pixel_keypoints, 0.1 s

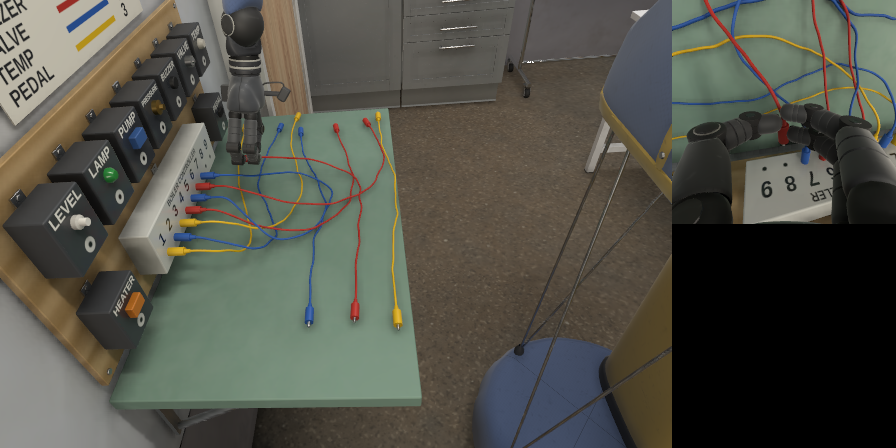R -181 -136 926, -4 87 49, -8 48 -87, 1, tips 0 -14 159, 15 5 160, -15 15 161. Base. Camera 1410, -9 -73 -67

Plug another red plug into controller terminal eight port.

R397327503401409498400413504t500509495i500494496m500489495 B500500500
